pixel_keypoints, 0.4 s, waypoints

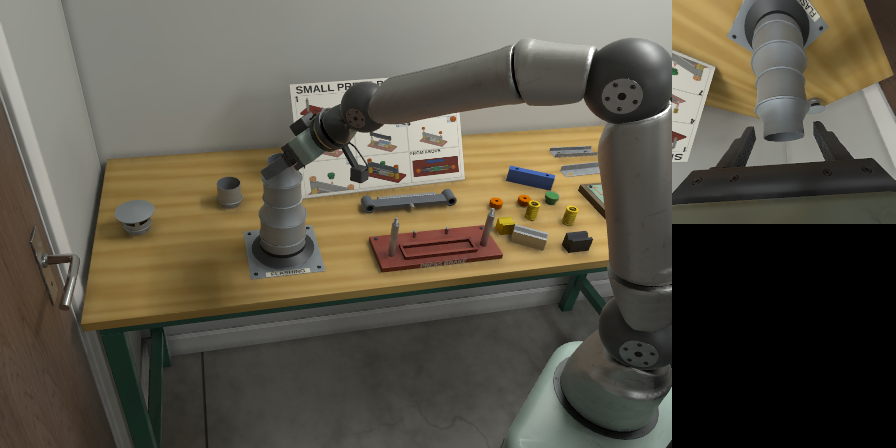R -96 -112 1044, -63 30 71, -53 50 -68, 77. Base. Camera 777, 5 -78 -62

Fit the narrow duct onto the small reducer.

R487354492462381493430414492 B500500500
